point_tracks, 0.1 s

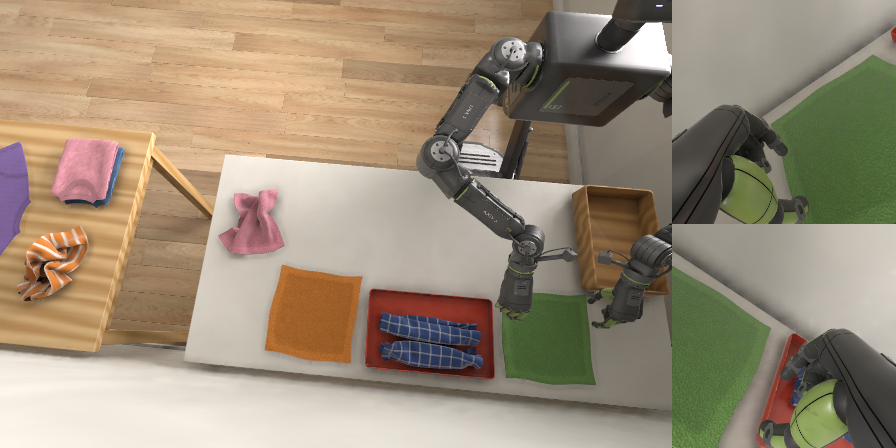R 475 219 1008, 7 43 90, -10 90 -42, 29, tips 15 16 125, 15 77 125, 6 44 74, -10 40 66, -22 39 59. L 699 239 1000, -9 41 91, 10 -90 42, 29, tips 15 -16 124, 15 -77 125, 6 -44 74, -10 -41 66, -21 -39 60. Base. Camera 1125, 0 -29 -96
0: (526.8, 292.2, 0.900)
1: (508.5, 294.6, 1.018)
2: (510.3, 312.6, 0.998)
3: (0.015, 0.016, 0.125)
4: (0.015, 0.077, 0.125)
5: (0.006, 0.044, 0.074)
6: (-0.010, 0.040, 0.066)
7: (-0.022, 0.039, 0.059)
10: (629.6, 301.5, 0.891)
11: (591.7, 302.3, 1.010)
12: (595.2, 320.5, 0.989)
13: (0.015, -0.016, 0.124)
14: (0.015, -0.077, 0.125)
15: (0.006, -0.044, 0.074)
16: (-0.010, -0.041, 0.066)
17: (-0.021, -0.039, 0.060)
base: (0.000, 0.000, 0.000)

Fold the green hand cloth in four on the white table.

0: (527.2, 291.4, 0.900)
1: (508.7, 294.9, 1.018)
2: (511.1, 310.4, 1.000)
3: (0.015, 0.021, 0.125)
4: (0.015, 0.072, 0.125)
7: (-0.021, 0.040, 0.059)
10: (629.8, 300.8, 0.892)
11: (592.3, 302.7, 1.010)
12: (594.5, 318.2, 0.992)
13: (0.015, -0.021, 0.124)
14: (0.015, -0.072, 0.125)
